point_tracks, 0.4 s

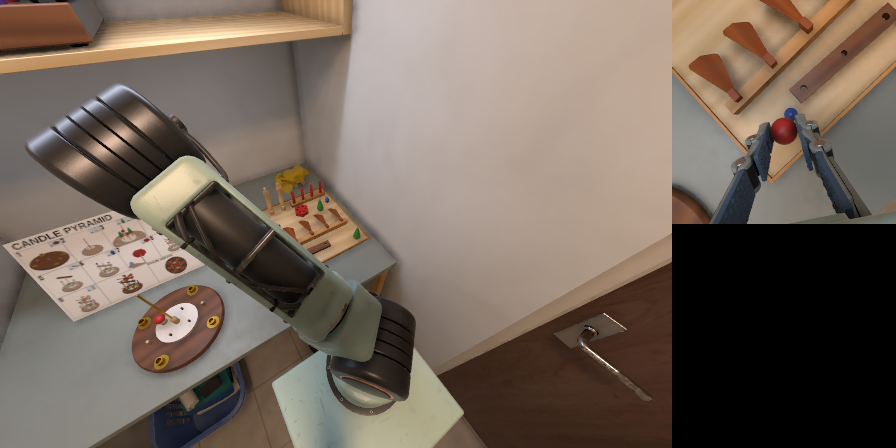R -230 141 804, -1 37 93, 100 -4 3, 30. Base. Camera 788, 0 -67 -74
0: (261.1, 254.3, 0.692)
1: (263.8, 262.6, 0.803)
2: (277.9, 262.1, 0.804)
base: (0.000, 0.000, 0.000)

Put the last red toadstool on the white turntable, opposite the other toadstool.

0: (233.3, 272.1, 0.651)
1: (236.9, 280.7, 0.756)
2: (251.1, 276.8, 0.766)
